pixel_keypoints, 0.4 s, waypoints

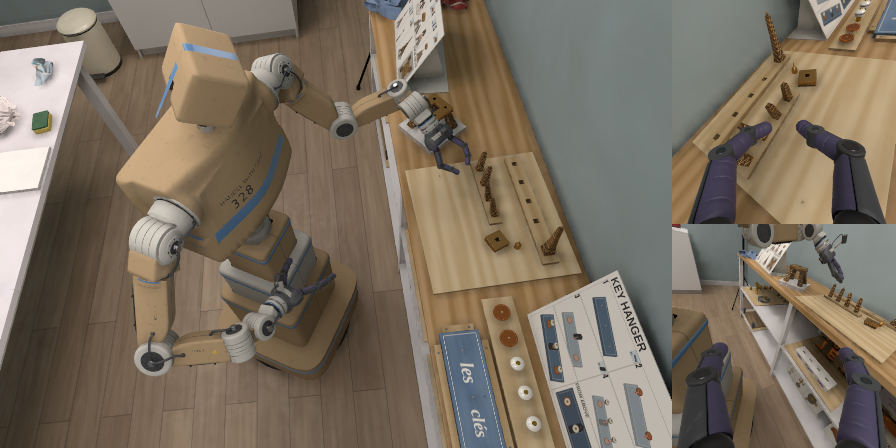R -75 130 1396, 52 -55 65, 85 25 -46, 126, tips 0 -74 146, 0 74 147. L 385 -179 1505, 65 75 15, -75 66 -8, 27, tips 0 22 146, 0 -22 146. Base. Camera 1381, -9 -50 -86

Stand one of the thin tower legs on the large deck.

R449606500453554500495577500 L599367501619417501628405501t500501500i500499500 B470605397
